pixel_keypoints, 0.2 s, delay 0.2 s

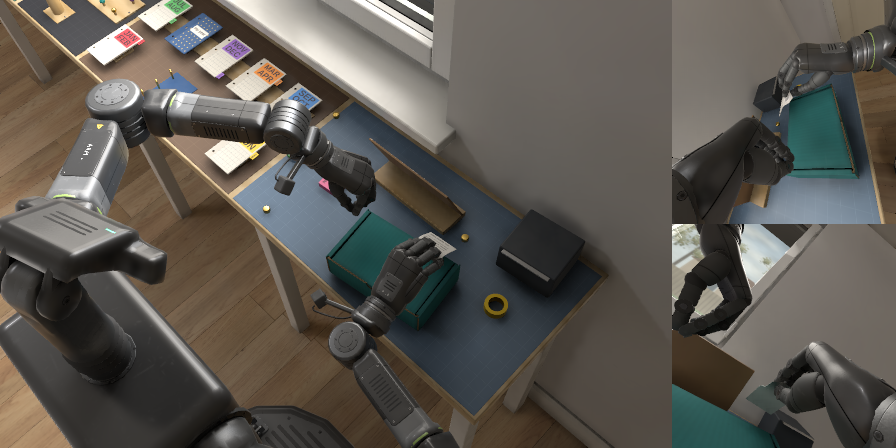R 156 42 1192, 61 -39 69, 19 -77 -61, 0, tips 15 40 124, 21 51 125, 4 51 125, -13 48 121, -28 49 109. L 34 -32 1251, 9 53 84, -97 -15 20, 0, tips 15 -41 124, 22 -51 126, 4 -50 125, -13 -51 122, -27 -53 109. Base. Camera 2007, -9 -53 -84

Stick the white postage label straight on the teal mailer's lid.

R506584512545541509547530509t501506499i499496499m500498499r500500500l500501500 L512417501510472501523475500t501496499i499504498m500500500r500500499l500499500 B500500500
